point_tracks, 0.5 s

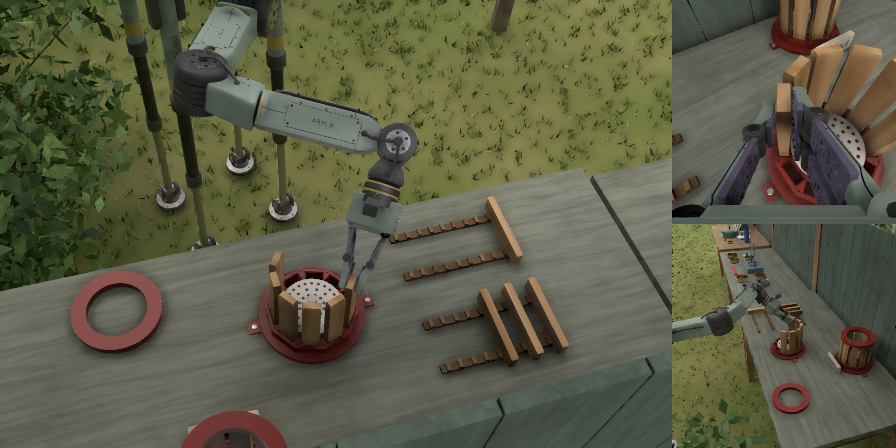R 30 97 1289, -30 95 -2, -94 -30 16, 13. Base. Camera 2058, 5 -57 -82
0: (373.4, 212.9, 1.292)
1: (361.4, 282.7, 1.287)
2: (343.2, 276.7, 1.292)
base: (0.000, 0.000, 0.000)

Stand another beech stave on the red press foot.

0: (373.4, 213.3, 1.293)
1: (366.1, 284.5, 1.286)
2: (338.4, 275.5, 1.294)
